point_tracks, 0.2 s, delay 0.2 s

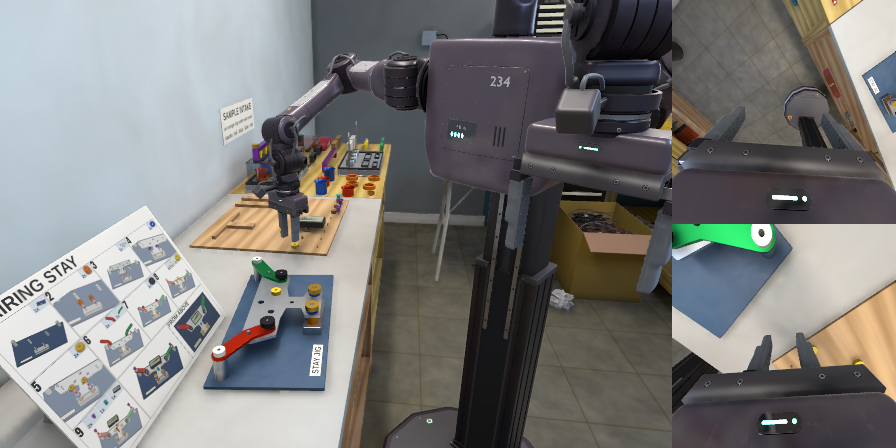R -126 30 1201, 1 92 39, -73 -25 63, 34. L 229 29 419, 2 92 39, -67 -28 69, 110. Base. Camera 1441, -2 -92 -39
0: (286.4, 192.3, 1.155)
1: (295.6, 236.6, 1.184)
2: (282.4, 231.2, 1.219)
10: (602.0, 126.9, 0.373)
11: (510.2, 233.3, 0.464)
12: (654.2, 277.8, 0.375)
base: (0.000, 0.000, 0.000)

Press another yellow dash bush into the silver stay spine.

0: (290.1, 189.6, 1.229)
1: (299.1, 231.1, 1.260)
2: (286.0, 226.4, 1.293)
10: (602.2, 127.8, 0.373)
11: (510.3, 233.9, 0.464)
12: (654.2, 278.7, 0.375)
